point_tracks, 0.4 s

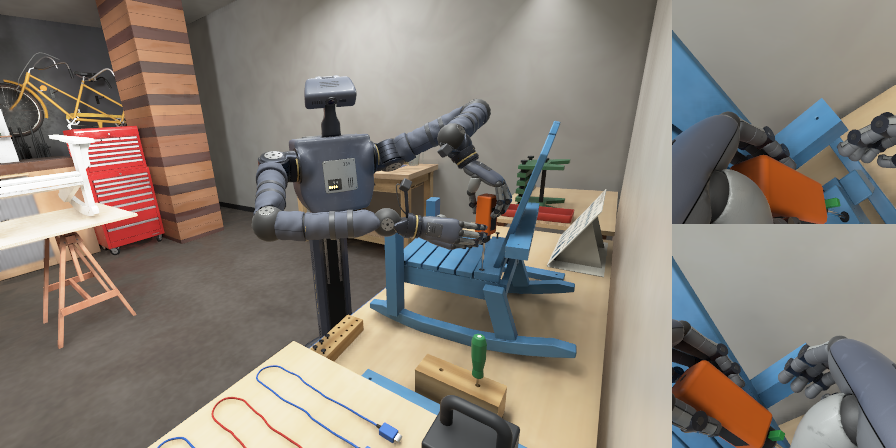R 350 6 865, 83 1 55, 54 22 -81, 64, tips 15 7 124, 21 86 126, 4 86 126, -12 86 121, -26 82 111. L 401 -33 882, 6 95 29, -79 -13 60, 36, tips 6 -21 123, 22 -69 125, 5 -74 125, -13 -77 121, -28 -69 109. Base. Camera 664, -7 -95 -30
0: (438.0, 224.9, 0.798)
1: (454.7, 221.9, 0.899)
2: (482.4, 229.0, 0.831)
3: (0.015, 0.007, 0.124)
4: (0.021, 0.086, 0.126)
5: (0.004, 0.086, 0.126)
6: (-0.012, 0.086, 0.121)
7: (-0.026, 0.082, 0.111)
10: (487.7, 165.6, 0.847)
11: (473.4, 209.4, 0.898)
12: (495.6, 211.8, 0.865)
13: (0.006, -0.021, 0.123)
14: (0.022, -0.069, 0.125)
15: (0.005, -0.074, 0.125)
16: (-0.013, -0.077, 0.121)
17: (-0.028, -0.069, 0.109)
base: (0.000, 0.000, 0.000)

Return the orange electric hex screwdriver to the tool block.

0: (438.0, 224.8, 0.799)
1: (454.8, 221.8, 0.899)
2: (482.3, 228.8, 0.831)
5: (0.004, 0.087, 0.125)
7: (-0.027, 0.085, 0.110)
10: (486.7, 165.6, 0.848)
11: (475.9, 209.1, 0.900)
12: (490.9, 211.7, 0.869)
13: (0.028, -0.052, 0.114)
14: (0.020, -0.057, 0.122)
15: (0.004, -0.063, 0.122)
16: (-0.014, -0.073, 0.120)
